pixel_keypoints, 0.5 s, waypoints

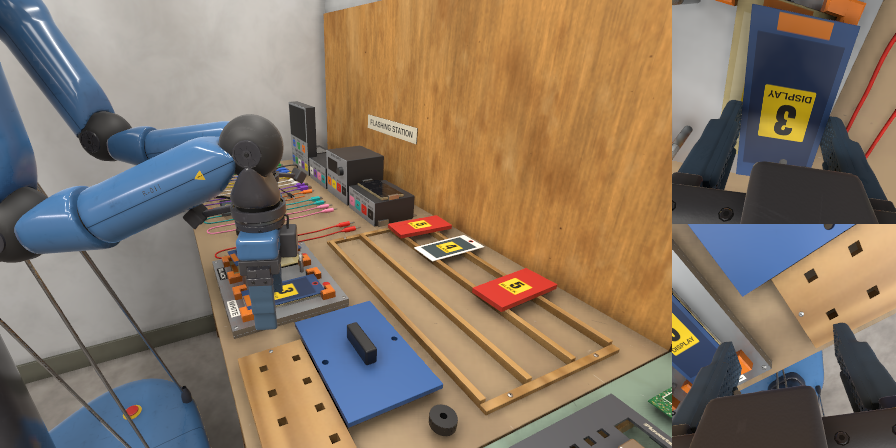R -96 111 550, 2 91 42, 4 41 -91, 76. L -142 43 800, 2 91 42, -49 -36 80, 65. Base. Camera 405, -2 -91 -42

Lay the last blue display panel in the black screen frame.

R424501501 L427456482428525483438550484 B500500500
